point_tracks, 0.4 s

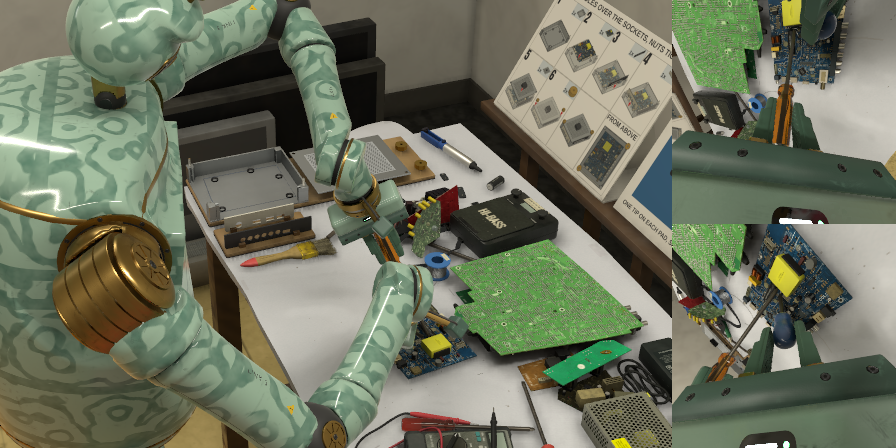R 105 156 1714, 6 30 95, -19 94 -28, 28. L 84 44 1743, 37 64 67, -91 40 12, 20. Base. Camera 1159, 0 -83 -56
0: (401.9, 305.5, 1.600)
1: (405.0, 308.3, 1.721)
2: (399.6, 337.9, 1.707)
10: (361.0, 201.1, 1.662)
11: (376.3, 255.6, 1.745)
12: (399.5, 245.5, 1.741)
base: (0.000, 0.000, 0.000)

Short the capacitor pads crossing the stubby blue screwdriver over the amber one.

0: (401.6, 306.7, 1.602)
1: (404.3, 310.7, 1.722)
2: (399.5, 337.3, 1.710)
10: (358.6, 203.1, 1.665)
11: (379.8, 254.9, 1.747)
12: (391.4, 249.8, 1.745)
